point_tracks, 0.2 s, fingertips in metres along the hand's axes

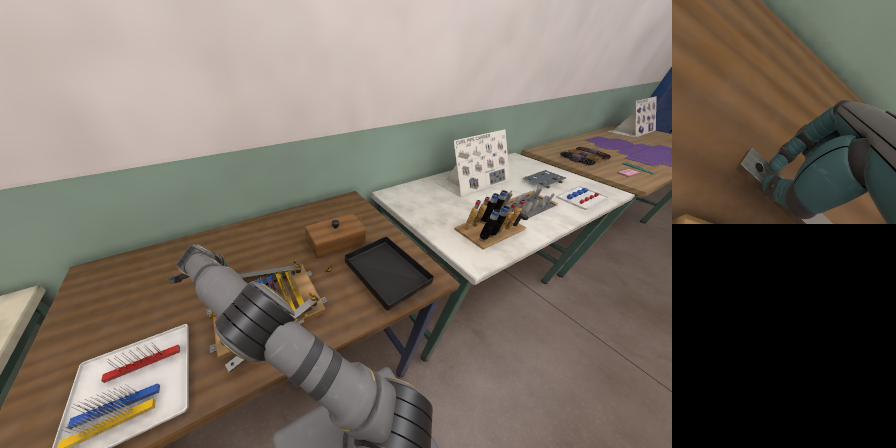R -365 171 761, 0 78 62, -19 -61 77, 0, tips 12 32 102, 15 51 105, 6 37 54. Base. Head -26 38. Camera 652, 0 -78 -62
0: (209.0, 249.7, 0.687)
1: (220.8, 278.8, 0.754)
2: (221.9, 273.9, 0.769)
3 thumb: (0.012, 0.032, 0.102)
4 index: (0.015, 0.051, 0.105)
5 middle: (0.006, 0.037, 0.054)
base: (0.000, 0.000, 0.000)
head: (-0.462, 0.670)

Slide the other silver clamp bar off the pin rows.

0: (209.6, 250.6, 0.688)
1: (221.1, 281.6, 0.749)
2: (223.0, 272.8, 0.777)
3 thumb: (0.013, 0.017, 0.104)
4 index: (0.013, 0.062, 0.105)
5 middle: (0.006, 0.035, 0.061)
